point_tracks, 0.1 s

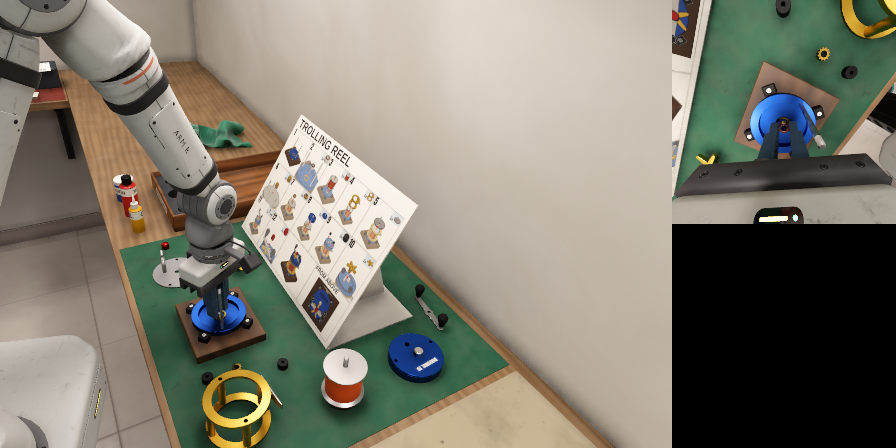R -211 147 838, -7 83 55, -50 45 -74, 14. Base. Camera 1450, 7 -83 -55
0: (211.5, 251.9, 0.771)
1: (222.9, 300.2, 0.850)
2: (209.8, 311.3, 0.825)
base: (0.000, 0.000, 0.000)

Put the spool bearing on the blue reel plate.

0: (212.2, 252.3, 0.773)
1: (220.9, 302.7, 0.846)
2: (213.2, 309.2, 0.831)
